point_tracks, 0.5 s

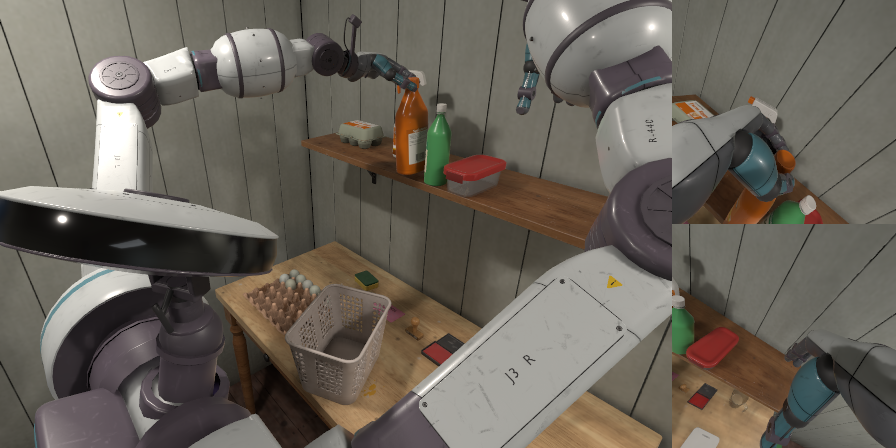R 381 -227 762, 3 89 45, 79 -29 54, 119, tips 21 -14 152, 30 130 154, 6 130 155. L 197 -368 1092, 88 47 3, -21 44 -88, 31, tips 19 -32 152, 29 -82 154, 5 -84 155. Camera 1781, -3 -89 -45
0: (558.0, 25.8, 0.708)
1: (523.3, 103.8, 0.724)
2: (562.6, 93.6, 0.799)
3: (0.021, -0.014, 0.152)
4: (0.030, 0.130, 0.154)
5: (0.006, 0.130, 0.155)
10: (370.0, 60.7, 1.089)
11: (409.9, 84.0, 1.070)
12: (410.8, 81.2, 1.115)
13: (0.019, -0.032, 0.152)
14: (0.029, -0.082, 0.154)
15: (0.005, -0.084, 0.155)

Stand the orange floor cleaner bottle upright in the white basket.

0: (557.4, 25.8, 0.707)
1: (522.7, 104.0, 0.723)
2: (562.1, 93.7, 0.799)
10: (339.4, 63.5, 1.052)
11: (380.4, 87.3, 1.038)
12: (382.1, 85.1, 1.070)
13: (0.025, -0.060, 0.144)
14: (0.029, -0.066, 0.149)
15: (0.006, -0.071, 0.150)
